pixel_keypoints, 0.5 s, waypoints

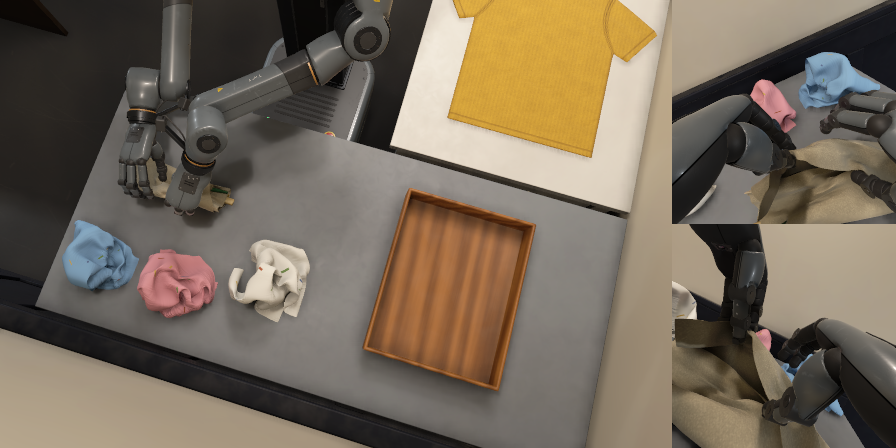R -415 -90 1135, 9 79 60, -23 60 -76, 57, tips 17 10 123, 27 84 124, 6 84 124, -16 84 121. L -346 -59 1100, -30 11 95, 29 -94 20, 0, tips 16 -40 125, 24 -54 126, 6 -52 127, -13 -47 121. Base. Camera 1165, 0 -20 -98

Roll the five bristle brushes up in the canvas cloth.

R297361491323415497305447494t500500500i500500500r500500500 L342439488343449489340461489t502479492i499513495m500509496r500499500 B500500500
